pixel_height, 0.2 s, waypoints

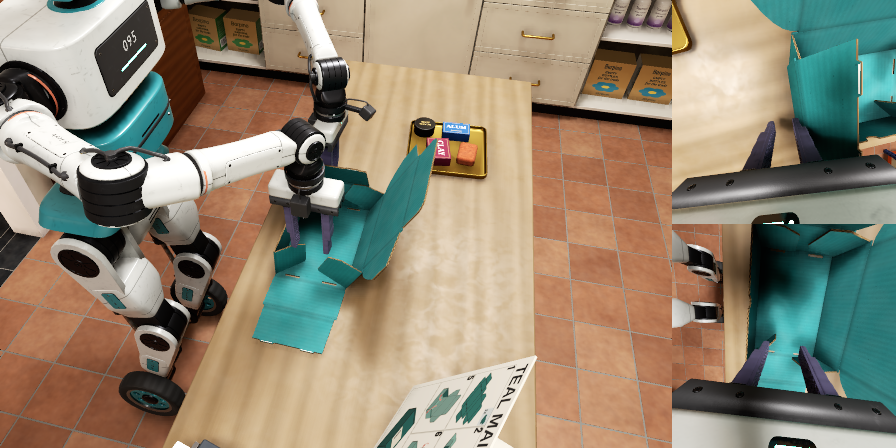R -54 808 700, 2 100 2, 96 -1 -28, 55. L -20 839 921, -2 99 -10, -28 -10 -95, 32. Base. Camera 889, 0 73 68, 100 1 0

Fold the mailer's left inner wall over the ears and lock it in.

R311244073501500499499 L328186028511501497503 B500500500
